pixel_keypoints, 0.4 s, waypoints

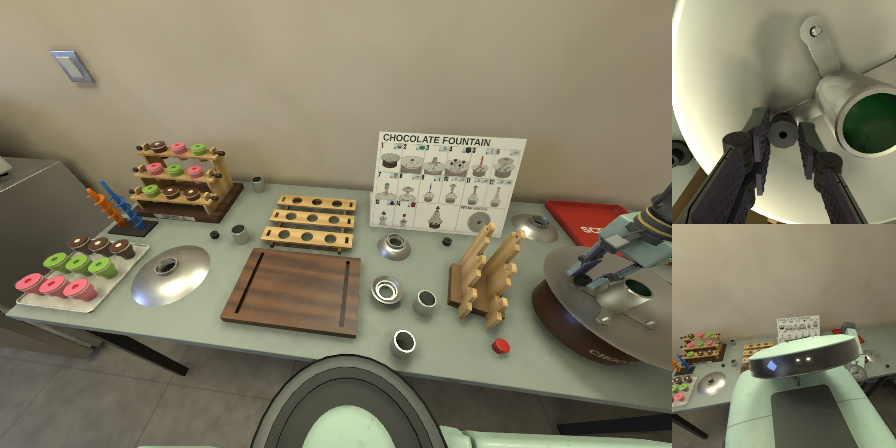R 547 112 484, 0 71 71, 21 69 -69, 23. Base. Camera 550, 0 -70 -71

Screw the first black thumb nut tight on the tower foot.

R803521501750567491750584513 B500500500
